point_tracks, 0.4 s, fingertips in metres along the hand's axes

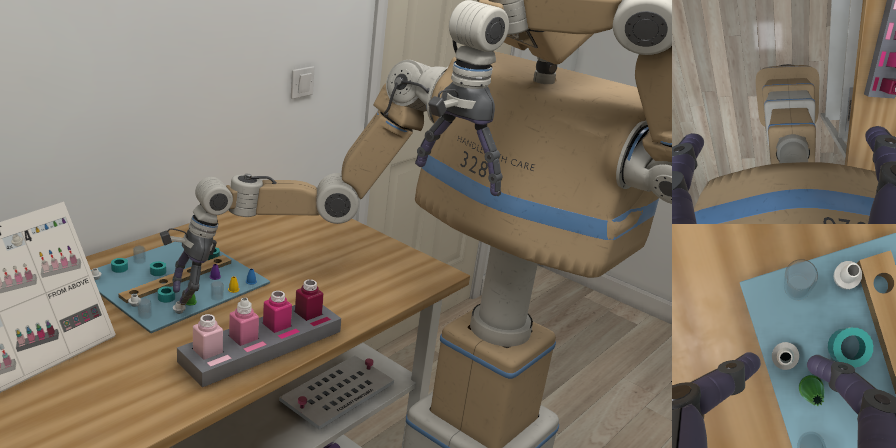R -343 150 1728, -35 89 28, -43 -42 80, 37, tips 0 -27 146, 0 27 147. L 196 -83 1264, -7 90 44, -72 -35 61, 126, tips 0 75 146, 0 -74 147. Base. Camera 973, 7 -90 -44
0: (196.4, 242.9, 1.695)
1: (183.4, 297.5, 1.705)
2: (176.4, 284.8, 1.751)
3 thumb: (0.000, -0.027, 0.146)
4 index: (0.000, 0.027, 0.147)
10: (466.9, 99.8, 1.212)
11: (421.1, 158.1, 1.309)
12: (494.4, 185.9, 1.220)
13 thumb: (0.000, 0.075, 0.146)
14 index: (0.000, -0.074, 0.147)
base: (0.000, 0.000, 0.000)

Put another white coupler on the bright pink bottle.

0: (196.2, 245.2, 1.698)
1: (183.0, 299.7, 1.708)
2: (176.0, 286.9, 1.754)
10: (467.2, 99.9, 1.212)
11: (421.4, 158.2, 1.308)
12: (494.8, 186.1, 1.220)
